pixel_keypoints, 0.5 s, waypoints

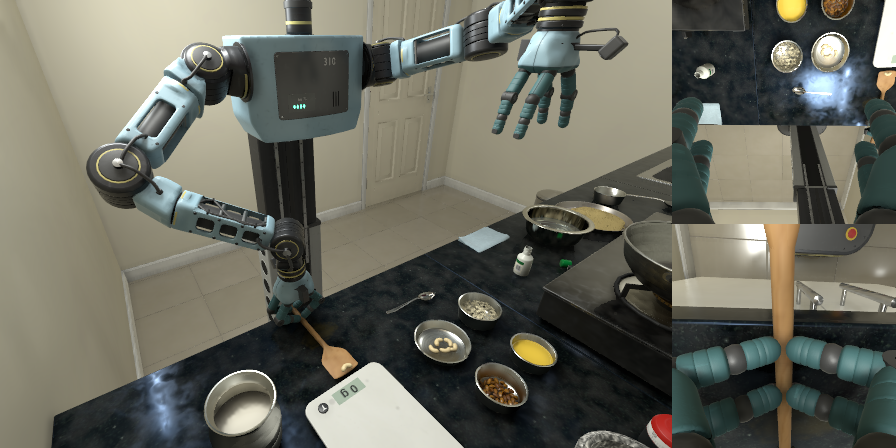R -89 216 779, 3 84 54, 80 -34 49, 2, tips 19 -9 108, 19 9 108, -19 9 108, -19 -9 107. L 328 -169 559, 1 87 48, -84 27 -48, 112, tips 19 66 131, 19 -66 131, -19 -66 131, -19 66 131. Camera 567, -1 -88 -48

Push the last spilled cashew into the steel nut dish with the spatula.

R537555479528615489532610488t500508494i500486488m500486489r500514486 L716226501
